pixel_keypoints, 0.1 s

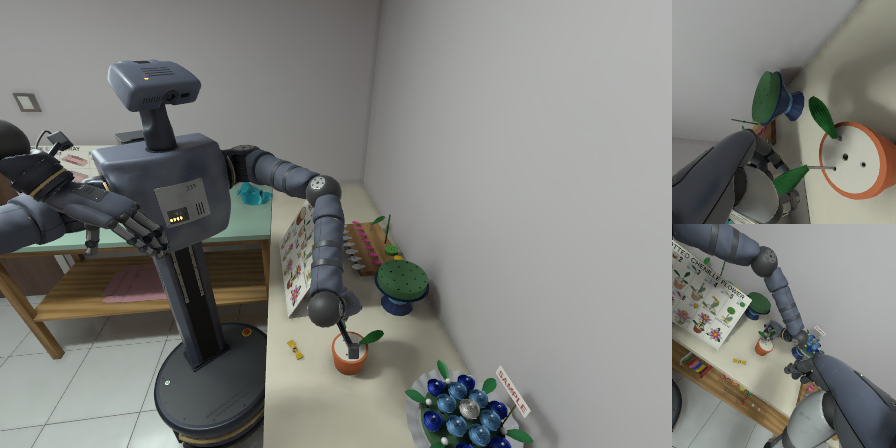R -374 43 538, -4 85 53, 98 -5 16, 96, tips 15 -12 123, 21 106 124, 4 106 125, -13 107 122, -28 104 102. L 9 259 828, -31 52 80, -80 32 -51, 10, tips 16 -29 124, 15 -64 125, 7 -43 70, -10 -41 62, -21 -40 56. Base. Camera 802, 5 -84 -53

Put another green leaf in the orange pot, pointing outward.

R268444501t500500500 L517619504499641506505637501t500497499i501502499m500500500r500500500l501499500 B500500500
